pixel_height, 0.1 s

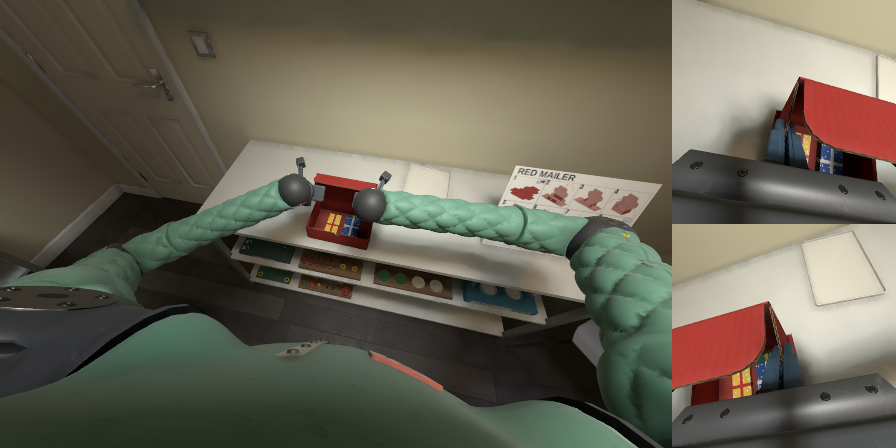R 127 585 501, 19 73 65, 96 1 -29, 2. L -78 585 553, 15 73 67, 98 -1 -22, 2. Base. Head 12 54. Camera 760, 0 82 58, 100 0 0

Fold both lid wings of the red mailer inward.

R371208164517500495498 L312196163518500496498 B500500500 E500500
